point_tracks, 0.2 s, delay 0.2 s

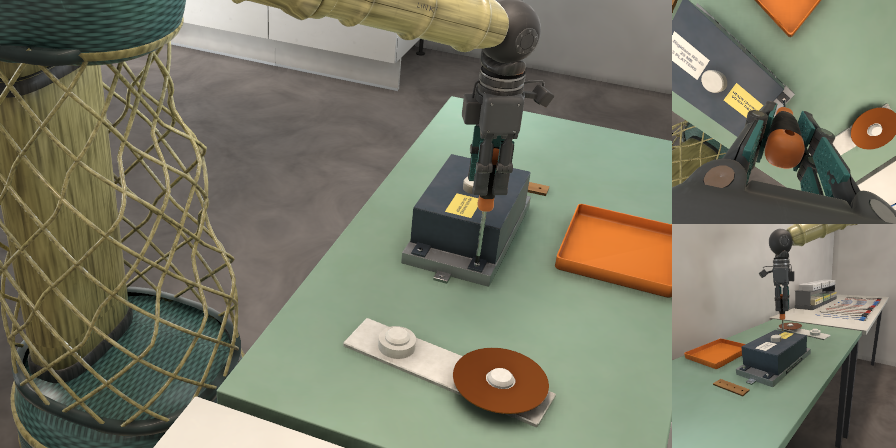R 230 -72 1395, -3 84 54, 4 54 -84, 30. Camera 1701, 3 -84 -54
0: (497.5, 103.2, 1.330)
1: (484.6, 167.2, 1.416)
2: (490.4, 184.0, 1.374)

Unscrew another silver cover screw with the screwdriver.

0: (498.0, 102.8, 1.330)
1: (495.9, 170.3, 1.408)
2: (480.1, 179.8, 1.382)
